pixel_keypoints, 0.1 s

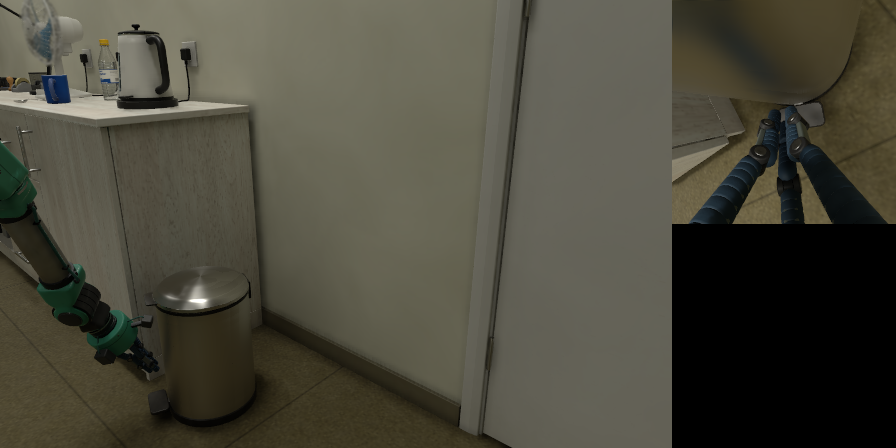R -492 381 1266, 31 68 67, 81 18 -56, 8. Camera 924, -1 -95 -32

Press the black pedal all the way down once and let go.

R291682503314712505322720501
